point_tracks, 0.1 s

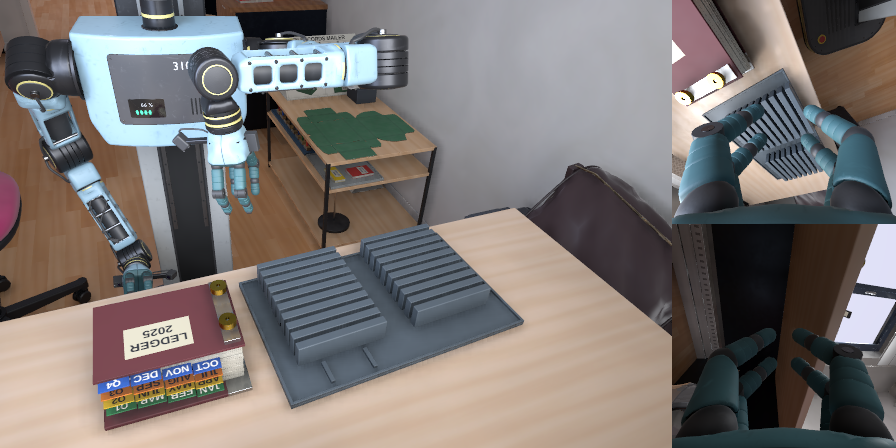R -435 182 1090, 39 45 -80, 14 -89 -43, 16, tips 19 -16 131, 19 17 131, -19 16 131, -19 -16 131. L -167 -47 864, 8 81 58, 8 -59 81, 40, tips 18 28 131, 19 -28 131, -19 -27 131, -19 28 131. Base. Camera 1438, 6 -81 -59
0: (136.2, 275.6, 1.186)
1: (140.1, 311.1, 1.098)
2: (139.4, 297.8, 1.082)
3: (0.019, -0.016, 0.131)
4: (0.019, 0.017, 0.131)
5: (-0.019, 0.016, 0.131)
6: (-0.019, -0.016, 0.131)
10: (226.0, 133.9, 0.795)
11: (244.3, 187.1, 0.889)
12: (236.3, 205.7, 0.840)
13: (0.018, 0.028, 0.131)
14: (0.019, -0.028, 0.131)
15: (-0.019, -0.027, 0.131)
16: (-0.019, 0.028, 0.131)
base: (0.000, 0.000, 0.000)

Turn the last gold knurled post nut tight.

done
